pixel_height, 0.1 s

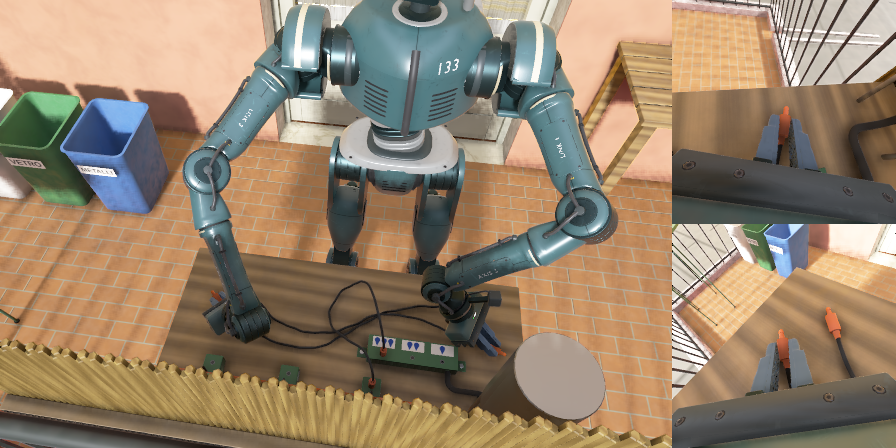R -273 1012 499, -51 65 57, 76 3 65, 13. L 336 1010 385, 64 67 -38, -48 -4 -88, 13. Base. Camera 1043, 0 82 58, 100 0 0

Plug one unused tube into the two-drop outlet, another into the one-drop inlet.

R217294056486494511487 L495342058486498511487 B500500500
